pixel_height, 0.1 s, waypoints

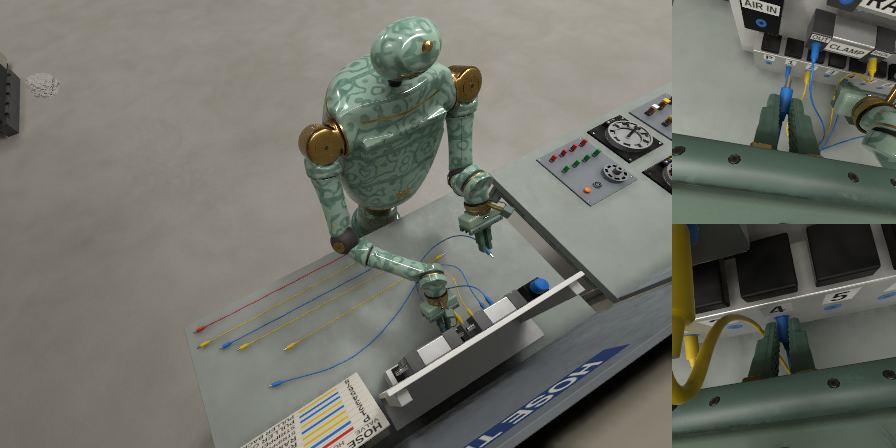R 288 1069 214, 28 79 -55, -88 -1 -47, 12. L 386 856 403, 29 79 -55, -89 0 -46, 11. Base. Camera 1132, -6 86 50, 100 6 0

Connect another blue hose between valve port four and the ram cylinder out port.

R445328064500501499488 L485246275500499501489 B501500500
